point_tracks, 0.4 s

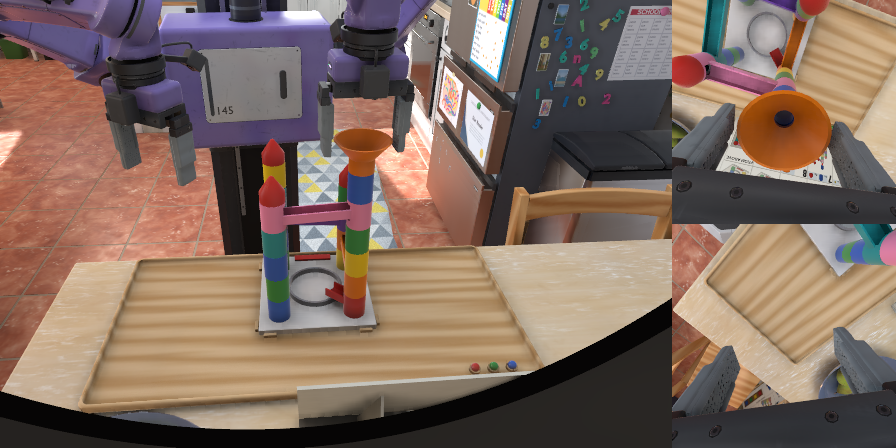R -254 -83 680, -2 83 55, 89 26 -37, 94. L 37 -112 663, -2 83 56, 98 -9 18, 93. Base. Camera 1349, 2 -83 -55
0: (139.4, 81.0, 0.614)
1: (127.6, 156.5, 0.701)
2: (187.9, 174.1, 0.659)
10: (367.2, 53.3, 0.596)
11: (400.5, 139.6, 0.673)
12: (321.8, 144.6, 0.653)
base: (0.000, 0.000, 0.000)

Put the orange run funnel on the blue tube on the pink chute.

0: (139.3, 81.0, 0.614)
1: (127.5, 156.5, 0.701)
2: (187.8, 174.1, 0.659)
10: (398.5, -14.4, 0.564)
11: (429.8, 84.4, 0.641)
12: (348.0, 87.9, 0.620)
